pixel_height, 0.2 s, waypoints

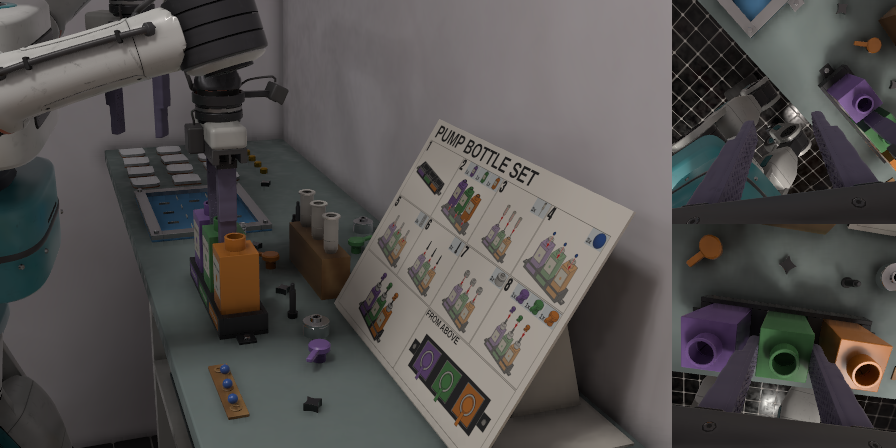R -152 405 1102, 0 100 0, 32 0 -95, 51. L -287 280 1219, 0 100 0, 97 0 -25, 59. Base. Camera 509, 1 33 94, 100 -2 0

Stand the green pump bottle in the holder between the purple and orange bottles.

R222233104500500500515 L139126229 B500500500
